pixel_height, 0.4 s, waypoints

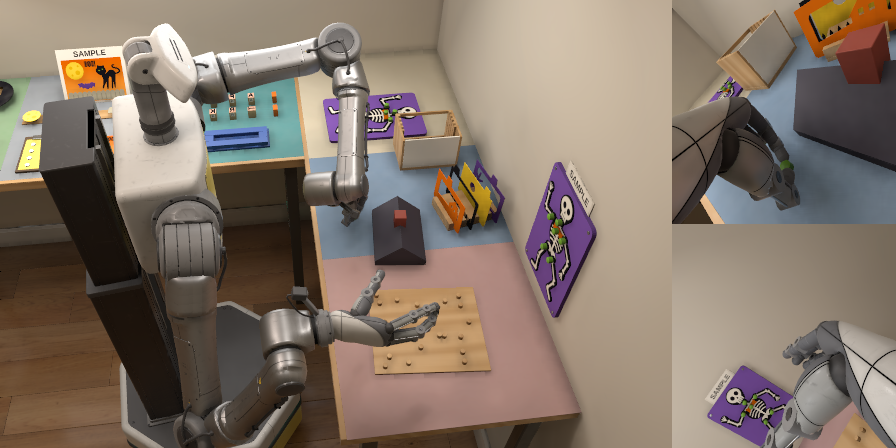R 124 938 667, 68 -3 73, 73 0 -68, 104, tips 9 -10 133, 25 112 135, 7 113 135, -11 113 131. L 47 1217 1105, 4 100 6, -54 7 -84, 2, tips 17 -36 122, 19 -62 124, 7 -47 76, -10 -44 67. Base. Camera 1233, 0 75 66, 100 0 0

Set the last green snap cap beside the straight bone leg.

R404291294500500500500 L355185085500500500498t501495499i501505498m500500496r500499496 B500500500
